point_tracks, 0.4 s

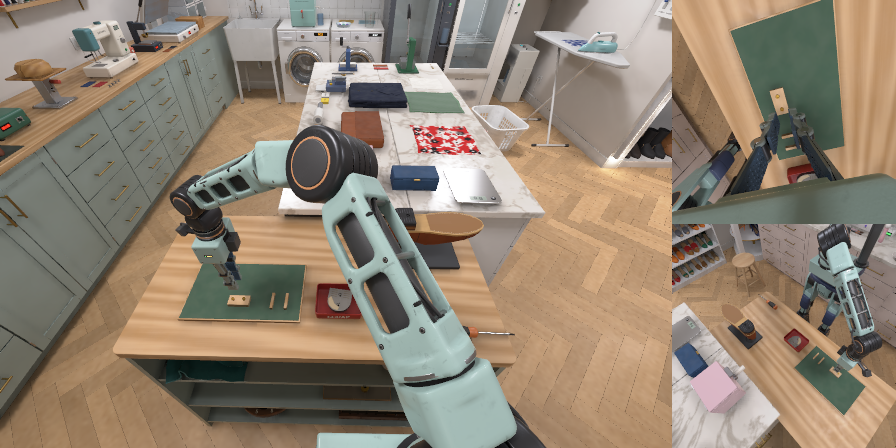R -272 146 787, 4 72 69, 2 -70 72, 20. Base. Camera 765, 0 -72 -69
0: (218.6, 248.3, 0.703)
1: (230.5, 284.3, 0.773)
2: (234.6, 272.0, 0.801)
base: (0.000, 0.000, 0.000)

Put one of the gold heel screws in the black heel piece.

0: (216.5, 262.9, 0.731)
1: (226.8, 296.2, 0.801)
2: (230.8, 283.8, 0.829)
